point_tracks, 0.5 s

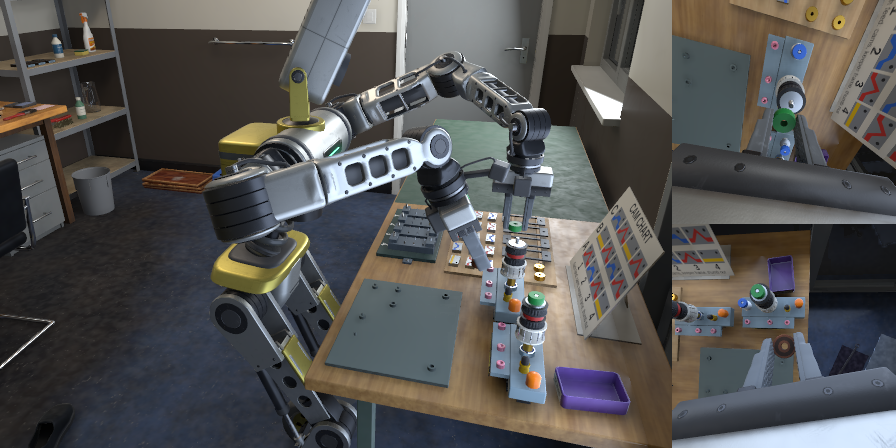R 233 53 867, 48 80 35, -5 43 -90, 25. L 376 -2 1121, 1 90 43, 96 11 -26, 26. Base. Camera 703, -2 -90 -43
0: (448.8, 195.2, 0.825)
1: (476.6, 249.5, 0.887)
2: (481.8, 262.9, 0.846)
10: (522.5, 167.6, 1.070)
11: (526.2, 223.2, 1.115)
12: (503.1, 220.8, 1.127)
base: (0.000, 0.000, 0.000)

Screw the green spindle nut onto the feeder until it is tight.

0: (448.7, 195.2, 0.824)
1: (477.2, 251.2, 0.881)
2: (481.1, 261.1, 0.852)
10: (525.4, 175.1, 1.083)
11: (526.6, 229.2, 1.131)
12: (508.7, 228.1, 1.136)
